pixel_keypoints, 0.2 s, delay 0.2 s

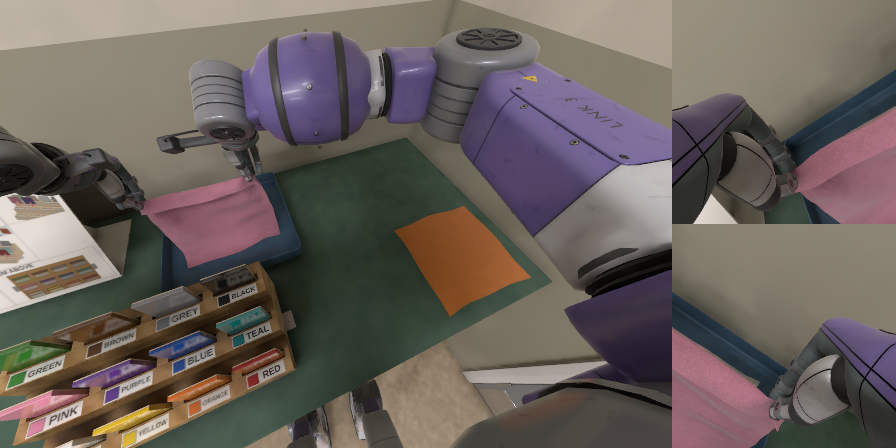R -194 -110 486, 0 57 82, -40 -76 52, 0, tips 14 39 125, 20 52 126, 4 50 126, -13 47 122. L -388 -41 436, -1 57 82, 42 75 -52, 0, tips 16 -42 122, 20 -56 124, 4 -54 124, -12 -52 122. Base. Head -15 55. Camera 541, 0 -57 -82

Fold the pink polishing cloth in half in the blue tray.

R382324415408416432406408433t503521492i500488496m500495498r500500500 L222370402288464424289453426t501490496i500508497m500502499r500500500 E501500
